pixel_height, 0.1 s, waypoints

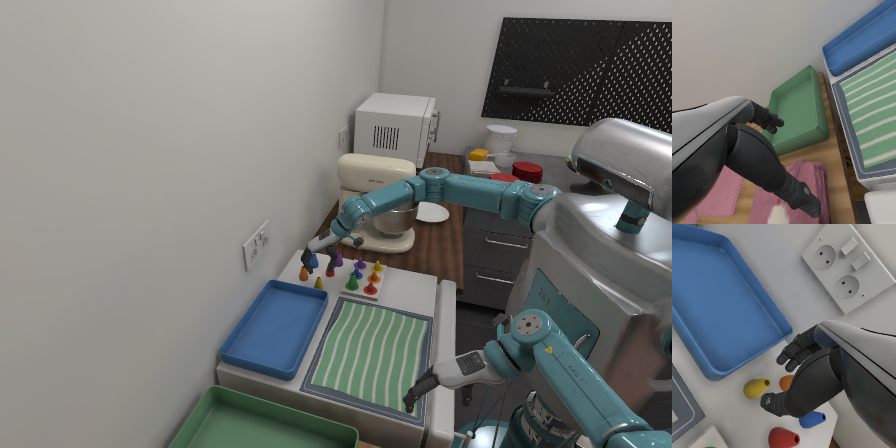R -32 690 880, 1 100 0, -100 1 -4, 44, tips 15 17 124, 21 76 126, 4 76 125. L 206 625 404, -17 99 -2, 98 17 12, 96, tips 15 12 123, 21 -106 124, 4 -106 125. Base. Camera 776, 1 51 86, 100 -2 0

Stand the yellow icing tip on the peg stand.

R318271072500500501501t500499500i500500500m500500500 L437400151 B500500500
